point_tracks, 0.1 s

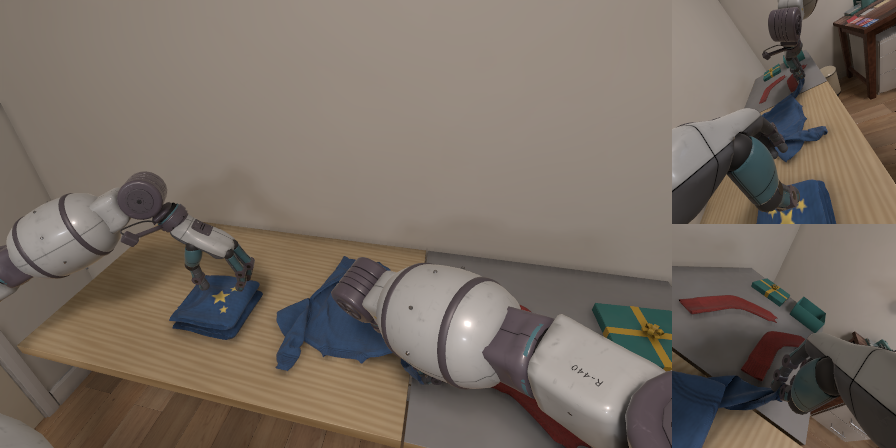R 172 287 766, 4 83 56, 99 6 -16, 0, tips 21 59 149, 38 62 152, 6 66 153. L -259 132 878, 4 83 56, -100 5 1, 60, tips 22 -18 153, 30 -98 154, 6 -98 155. Camera 752, -4 -83 -56
0: (427.7, 327.1, 0.699)
1: (416.9, 367.7, 0.768)
2: (427.2, 368.8, 0.764)
3: (0.021, 0.059, 0.149)
4: (0.038, 0.062, 0.152)
5: (0.006, 0.066, 0.153)
10: (209.0, 238.6, 0.811)
11: (203.4, 282.1, 0.878)
12: (238.6, 280.5, 0.877)
13: (0.022, -0.018, 0.153)
14: (0.030, -0.098, 0.154)
15: (0.006, -0.098, 0.155)

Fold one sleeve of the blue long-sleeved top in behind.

0: (442.4, 325.5, 0.691)
1: (429.9, 366.8, 0.759)
2: (440.3, 367.4, 0.757)
3: (0.026, 0.084, 0.136)
4: (0.028, 0.046, 0.145)
5: (0.007, 0.056, 0.148)
10: (209.1, 238.6, 0.811)
11: (203.4, 282.1, 0.878)
12: (238.6, 280.5, 0.877)
13: (0.022, -0.017, 0.153)
14: (0.030, -0.099, 0.154)
